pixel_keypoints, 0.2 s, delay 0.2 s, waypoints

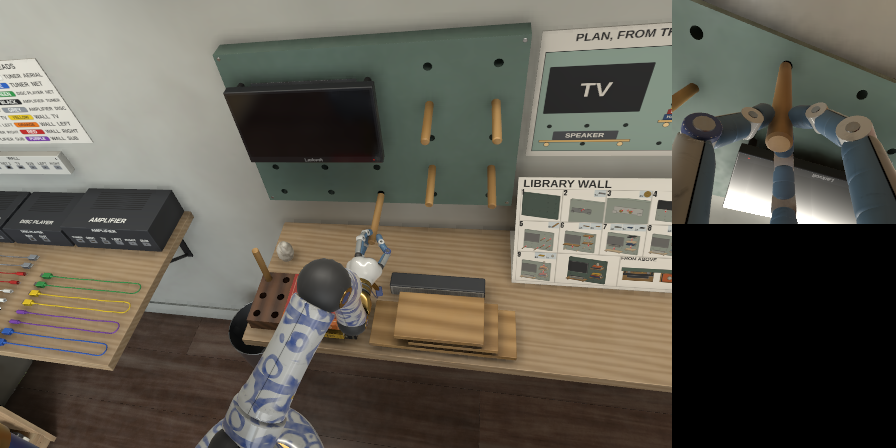R 95 36 1300, 22 -76 60, -97 -17 15, 13, tips 0 -17 146, 11 6 146, -12 7 146. Base. Camera 1186, -18 -66 -73

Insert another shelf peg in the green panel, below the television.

R527567507538513508531512506t500519490i479485485m522484484 B500500500
